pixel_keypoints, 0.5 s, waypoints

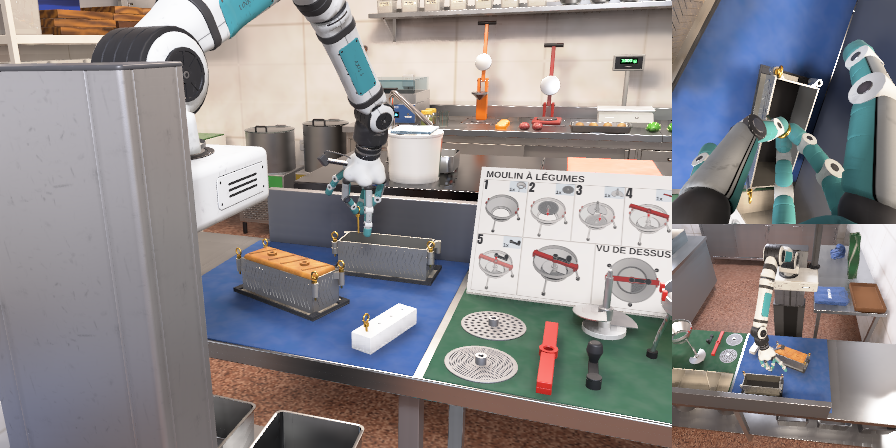R 53 -37 1448, -12 81 58, 86 -20 47, 0, tips 0 -6 146, 90 -29 145, 5 7 147, -6 7 146, -90 -29 145. Base. Camera 552, -2 -96 -29

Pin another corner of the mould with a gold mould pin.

R527411564507471554515461570t500528477i500500500m484477479r516479479l500500500
